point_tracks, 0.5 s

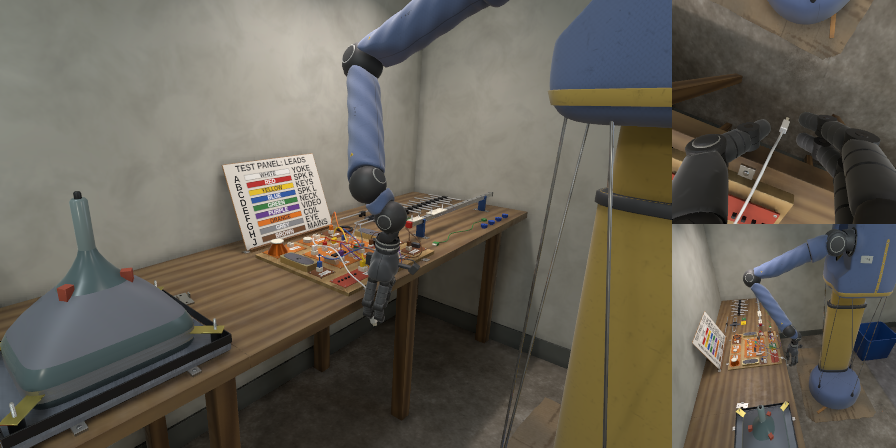R 115 220 1116, -5 90 44, -43 38 -82, 35, tips 0 -29 177, 15 28 178, -15 28 178. Base. Camera 1232, 0 -96 -29
0: (383.3, 267.7, 1.063)
1: (382.1, 300.8, 1.138)
2: (374.9, 312.0, 1.093)
3: (0.000, -0.029, 0.177)
4: (0.015, 0.028, 0.178)
5: (-0.015, 0.028, 0.178)
base: (0.000, 0.000, 0.000)

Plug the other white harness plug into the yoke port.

0: (381.9, 270.4, 1.068)
1: (380.3, 303.7, 1.141)
2: (373.9, 313.7, 1.101)
3: (0.000, -0.024, 0.177)
4: (0.015, 0.023, 0.178)
5: (-0.015, 0.023, 0.178)
